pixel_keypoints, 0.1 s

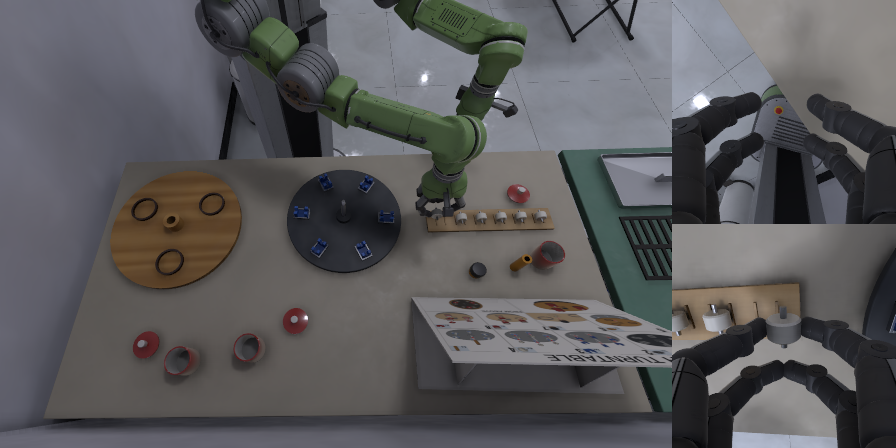R 247 -43 799, 13 42 90, -99 3 13, 20, tips 18 -18 146, 18 18 146, -18 5 142, -18 -6 142. L 335 -241 869, 3 43 90, -55 76 -35, 34, tips 18 25 146, 18 -25 146, -18 -25 147, -18 25 147. Base. Camera 774, -3 -43 -90

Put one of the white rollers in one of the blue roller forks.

R587441482585481486574480484t500514495i500480492m500494497r500507497 L640313500618377498628354501t500501500i500500500m500501499r500499499 B500500500
